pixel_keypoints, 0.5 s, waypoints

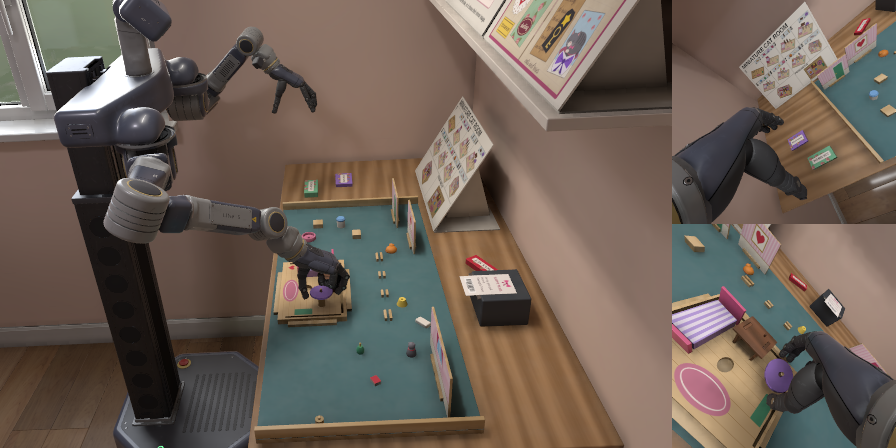R -33 155 1414, 4 87 49, 96 -17 22, 61, tips 15 8 125, 24 84 126, 7 84 125, -10 41 59, -22 41 54. L -130 -354 1870, 4 87 49, -100 5 0, 96, tips 15 12 123, 21 -106 124, 4 -106 125, -13 -107 122, -28 -104 102. Base. Camera 1697, -4 -87 -49

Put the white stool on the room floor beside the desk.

R482528498466599497502588498t500499500i500501500m500501500r500499507l501498505 L454270500439329500476326500 B500500500
